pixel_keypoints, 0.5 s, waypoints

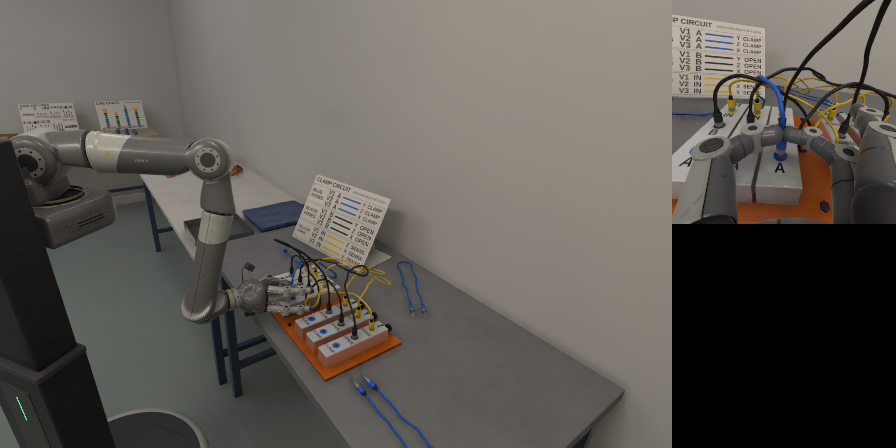R -137 192 1179, 83 -11 55, 55 31 -78, 0, tips 0 -13 160, 30 95 176, 0 9 162, -30 94 176. Base. Camera 1619, 3 -91 -41

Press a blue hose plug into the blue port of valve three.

R418606502453596503456599503t500519487i500500500m500472479 B500500500
